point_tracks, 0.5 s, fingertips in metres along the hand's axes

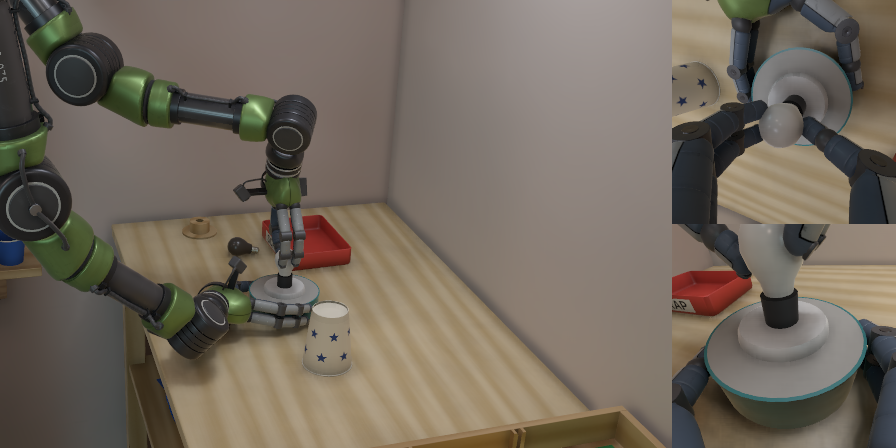R -99 130 1708, 71 -2 70, 66 34 -67, 112, tips 0 -64 145, 12 66 147, -12 65 147. L -87 55 1687, 3 99 12, -34 -10 94, 26, tips 0 21 144, 12 -22 146, -12 -22 146. Base. Camera 835, 6 -91 -40
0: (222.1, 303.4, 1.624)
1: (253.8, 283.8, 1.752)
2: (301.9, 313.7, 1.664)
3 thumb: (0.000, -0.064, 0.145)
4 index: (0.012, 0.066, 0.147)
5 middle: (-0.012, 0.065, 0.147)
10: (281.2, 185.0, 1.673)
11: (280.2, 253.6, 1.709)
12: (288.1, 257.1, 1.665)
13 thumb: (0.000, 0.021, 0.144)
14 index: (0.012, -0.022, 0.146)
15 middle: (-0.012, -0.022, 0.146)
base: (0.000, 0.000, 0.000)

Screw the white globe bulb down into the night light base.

0: (222.2, 303.9, 1.624)
1: (256.5, 285.8, 1.747)
2: (299.2, 312.4, 1.669)
3 thumb: (0.000, -0.027, 0.145)
4 index: (0.012, 0.036, 0.149)
5 middle: (-0.012, 0.038, 0.149)
10: (306.7, 189.7, 1.663)
11: (293.7, 256.8, 1.697)
12: (280.4, 256.2, 1.675)
13 thumb: (0.000, -0.002, 0.134)
14 index: (0.012, -0.002, 0.139)
15 middle: (-0.012, -0.004, 0.139)
